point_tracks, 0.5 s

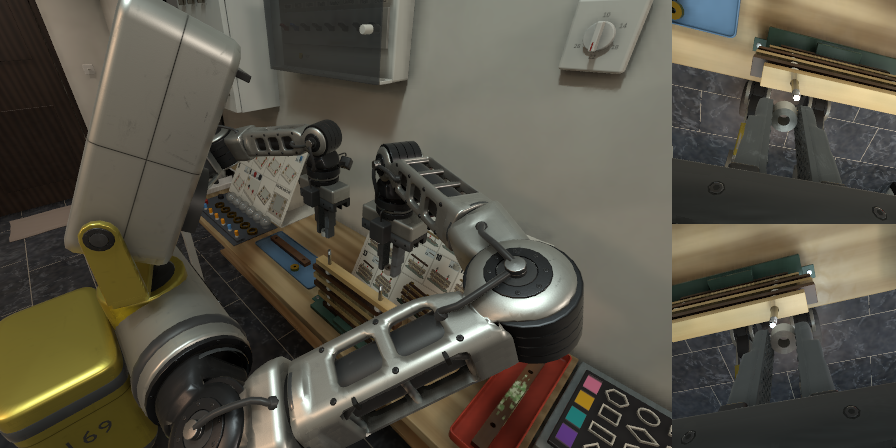R 102 80 627, 1 85 52, 66 39 -65, 19. L -24 12 745, 2 85 52, 66 38 -65, 19. Base. Camera 1425, -1 -85 -52
0: (393.6, 210.3, 0.564)
1: (381.0, 260.6, 0.640)
2: (396.6, 270.2, 0.615)
10: (322.7, 179.5, 0.683)
11: (330.2, 231.9, 0.733)
12: (319.1, 225.2, 0.758)
base: (0.000, 0.000, 0.000)

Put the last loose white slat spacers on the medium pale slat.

0: (385.4, 223.4, 0.584)
1: (374.8, 271.3, 0.658)
2: (387.4, 279.6, 0.637)
10: (326.3, 193.9, 0.690)
11: (332.7, 244.5, 0.741)
12: (323.3, 238.5, 0.762)
